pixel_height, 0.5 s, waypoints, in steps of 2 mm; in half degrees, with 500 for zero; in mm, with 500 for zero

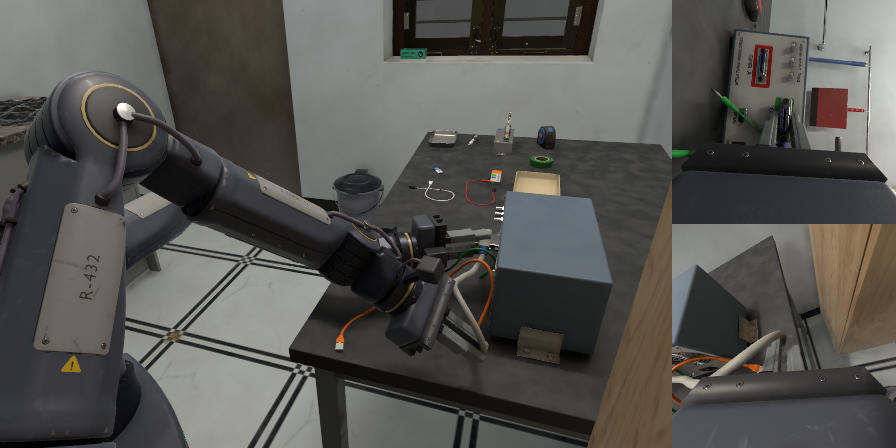R 164 450 463, 76 63 -18, -44 30 -85, 8. L 232 416 688, 99 0 14, 0 -100 0, 17. Camera 1320, -3 47 88, 100 5 0

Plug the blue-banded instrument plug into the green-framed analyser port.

R474347435500499500492 L488242452500501501483
